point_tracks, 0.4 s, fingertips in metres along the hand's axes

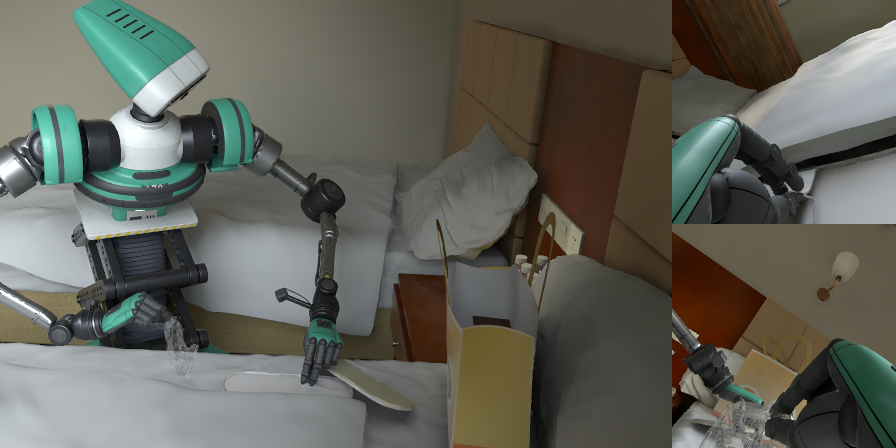R -358 212 1463, 89 41 23, 46 -83 -30, 0, tips 15 37 126, 17 50 125, 7 45 63, -10 43 56, -22 42 51. L -59 326 1420, -20 95 -23, -20 19 96, 0, tips 13 -40 124, 24 -51 126, 6 -54 125, -10 -43 56, -22 -42 51. Camera 819, 5 -94 -34
0: (117.2, 299.4, 1.435)
1: (168.3, 324.0, 1.466)
2: (171.9, 316.8, 1.459)
3 thumb: (0.015, 0.037, 0.126)
4 index: (0.017, 0.050, 0.125)
5 middle: (0.007, 0.045, 0.063)
6 ring: (-0.010, 0.043, 0.056)
7 little: (-0.022, 0.042, 0.051)
10: (319.0, 321.3, 1.448)
11: (306.2, 377.2, 1.430)
12: (307.7, 377.4, 1.411)
13 thumb: (0.013, -0.040, 0.124)
14 index: (0.024, -0.051, 0.126)
15 middle: (0.006, -0.054, 0.125)
16 ring: (-0.010, -0.043, 0.056)
17 little: (-0.022, -0.042, 0.051)

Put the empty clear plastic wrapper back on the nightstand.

0: (117.1, 299.3, 1.435)
1: (168.3, 323.9, 1.466)
2: (171.9, 316.7, 1.460)
3 thumb: (0.017, 0.058, 0.118)
4 index: (0.020, 0.033, 0.118)
5 middle: (0.007, 0.044, 0.063)
6 ring: (-0.011, 0.042, 0.056)
7 little: (-0.021, 0.041, 0.051)
10: (319.2, 319.5, 1.447)
11: (305.2, 375.2, 1.445)
12: (309.3, 375.8, 1.393)
13 thumb: (0.015, -0.021, 0.124)
14 index: (0.024, -0.071, 0.125)
15 middle: (0.006, -0.070, 0.125)
16 ring: (-0.010, -0.040, 0.065)
17 little: (-0.022, -0.040, 0.056)
